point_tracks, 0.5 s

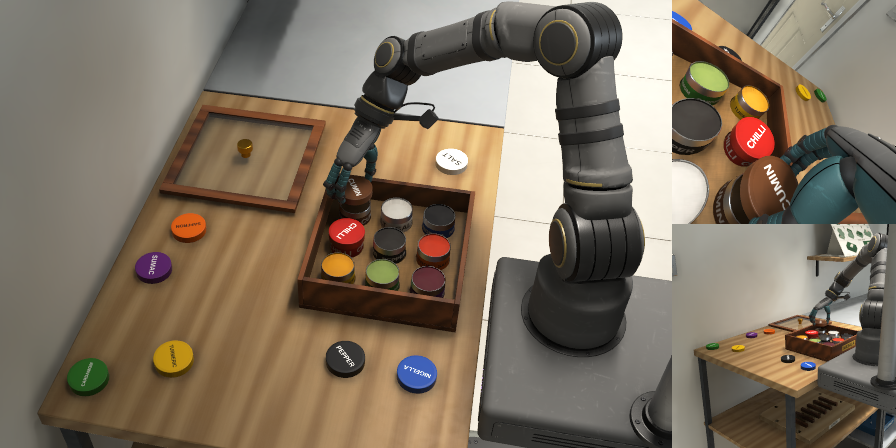R 30 -60 1423, 0 70 72, -73 49 -48, 50, tips 12 9 105, 17 72 105, 3 71 105. Base. Camera 1887, -1 -70 -72
0: (354.4, 128.6, 1.337)
1: (368.9, 175.7, 1.440)
2: (337.9, 196.2, 1.406)
3: (0.012, 0.009, 0.105)
4: (0.017, 0.072, 0.105)
5: (0.003, 0.071, 0.105)
base: (0.000, 0.000, 0.000)

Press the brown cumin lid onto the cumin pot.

0: (346.0, 144.9, 1.344)
1: (363.7, 187.0, 1.447)
2: (339.7, 206.0, 1.425)
3: (0.014, 0.029, 0.102)
4: (0.017, 0.058, 0.104)
5: (0.003, 0.063, 0.104)
